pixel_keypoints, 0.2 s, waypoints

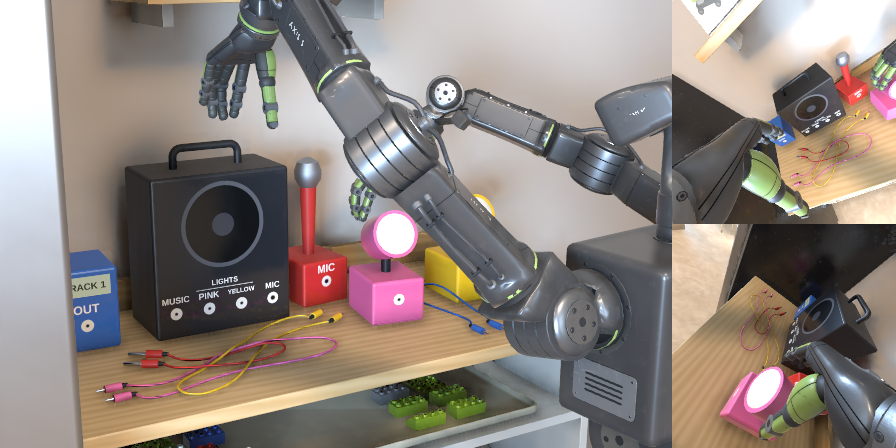R 98 -23 1792, 0 97 26, -93 9 -35, 96, tips 15 -11 123, 21 104 125, 4 105 125, -12 105 122, -28 104 103. L -120 -153 1438, 1 97 25, 57 20 -80, 96, tips 15 12 123, 21 -106 124, 4 -106 125, -13 -107 122, -28 -104 102. Base. Camera 627, 0 -97 -25

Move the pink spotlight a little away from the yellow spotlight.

R554410506580505505527513508t500510501i500491501m500491500r500491500l500494503 L412208499435344500394330500
